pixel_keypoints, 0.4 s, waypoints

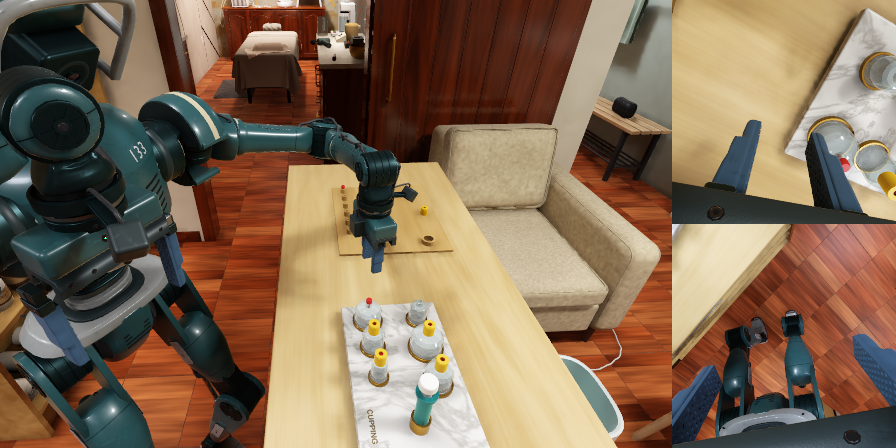R -216 90 409, 0 82 57, -48 50 -72, 110. L 74 74 804, 1 82 57, 31 54 -78, 38. Base. Camera 637, 0 -82 -57

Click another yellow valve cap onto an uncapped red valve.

R254483500 L539432661542507654530488643 B500500500
